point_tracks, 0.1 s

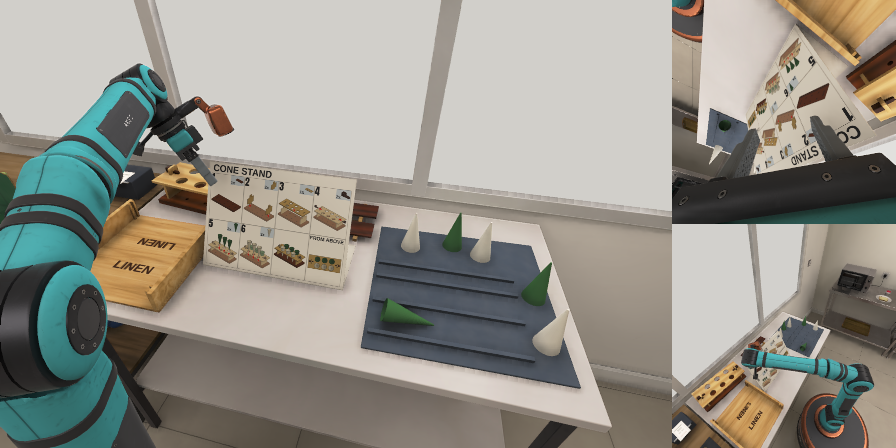R -311 -116 851, 43 71 56, -49 -33 81, 68. Camera 700, 1 -79 -61
0: (172.7, 132.5, 0.785)
1: (210.3, 179.2, 0.816)
2: (203.2, 171.0, 0.887)

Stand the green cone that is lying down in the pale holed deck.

0: (188.9, 142.0, 0.747)
1: (227.9, 190.1, 0.769)
2: (224.3, 180.0, 0.846)
